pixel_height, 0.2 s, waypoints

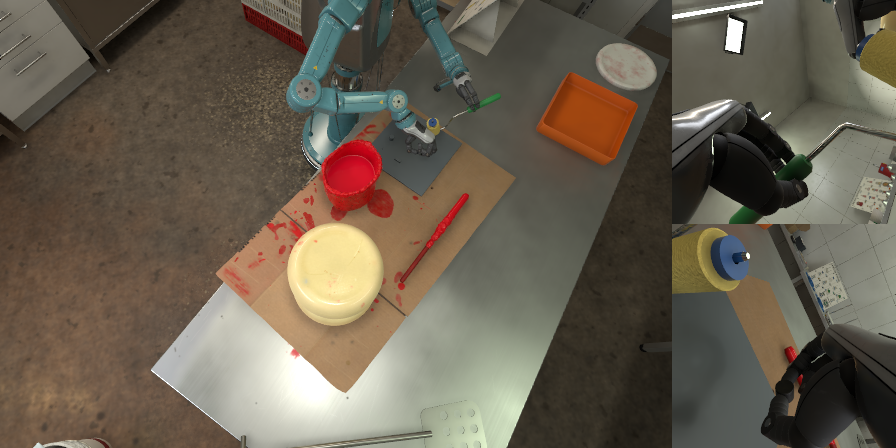R 324 1084 672, 5 94 -35, 93 -18 -33, 5, tips 17 32 106, 18 60 108, 7 44 67. L 509 1024 836, 43 26 -86, 32 85 42, 16, tips 15 -29 124, 21 -59 125, 4 -60 125. Base. Camera 1160, 3 93 36, 100 -4 0

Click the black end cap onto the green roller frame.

R421147092523509485498t500501499i500497498m500500500 L472106136500500500485t501478493i499514495m501506497 B500500500
